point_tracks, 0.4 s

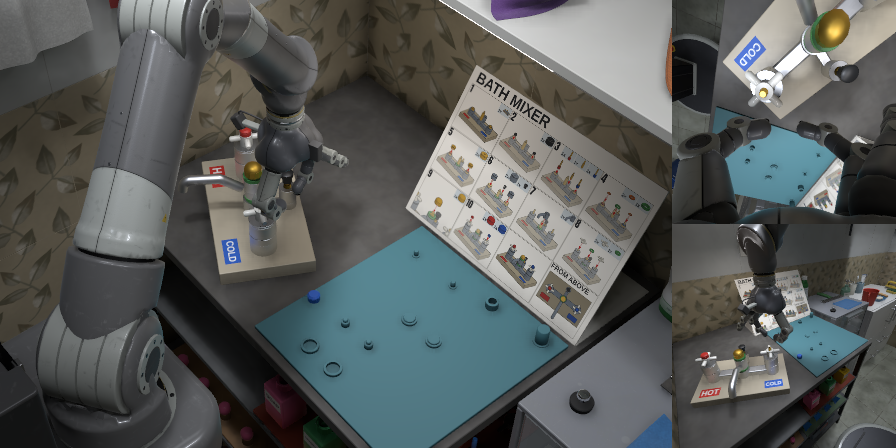R -80 -41 1744, 0 71 71, 54 -60 60, 31, tips 0 -28 158, 30 124 157, 0 26 160, -30 123 158. Base. Camera 1343, 0 -71 -71
0: (285.8, 145.2, 1.659)
1: (279.4, 207.7, 1.729)
2: (296.3, 190.2, 1.760)
3: (0.000, -0.028, 0.158)
4: (0.030, 0.124, 0.157)
5: (0.000, 0.026, 0.160)
6: (-0.030, 0.123, 0.158)
base: (0.000, 0.000, 0.000)

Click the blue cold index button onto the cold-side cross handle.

0: (309.1, 204.6, 1.635)
1: (301.8, 265.8, 1.704)
2: (318.4, 246.9, 1.735)
5: (0.000, 0.027, 0.160)
6: (-0.030, 0.126, 0.156)
